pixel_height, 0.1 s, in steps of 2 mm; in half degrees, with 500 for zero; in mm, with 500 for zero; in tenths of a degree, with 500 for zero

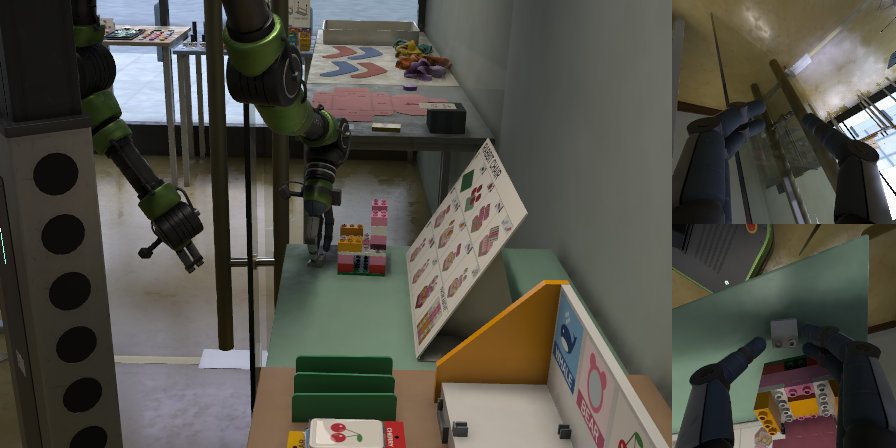R -25 640 1454, 0 100 0, 23 0 97, 39, tips 0 -29 146, 12 27 146, -12 28 146. L -324 712 1570, 8 78 62, -67 -42 61, 41, tips 0 29 145, 12 -28 147, -12 -28 147. Base. Camera 1436, 1 37 93, 100 -2 0

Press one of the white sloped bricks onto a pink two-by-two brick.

R317255390500501500499t500500499i500500500m500500500 L184254362500500500501t500500500i500499500m500499500 B500500500
